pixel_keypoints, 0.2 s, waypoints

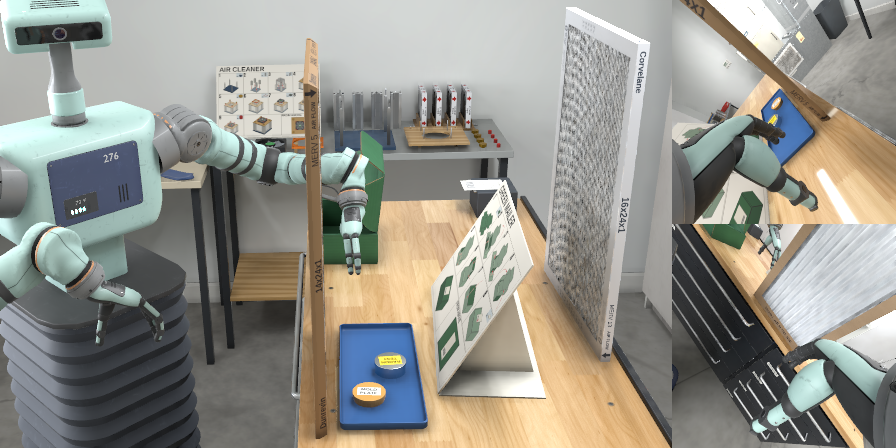R -345 187 1380, 2 92 39, 97 -10 20, 80, tips 13 -7 104, 18 85 105, 3 86 106. L 33 79 1758, 7 94 34, -5 -33 94, 80, tips 12 7 104, 18 -86 105, 3 -86 105. Base. Camera 1821, -2 -92 -39

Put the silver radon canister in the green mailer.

R285569500265672500323660499t500500501i500500500m500500500 L522489474521559472525584474t500500500i500500500m500500500 B500500500
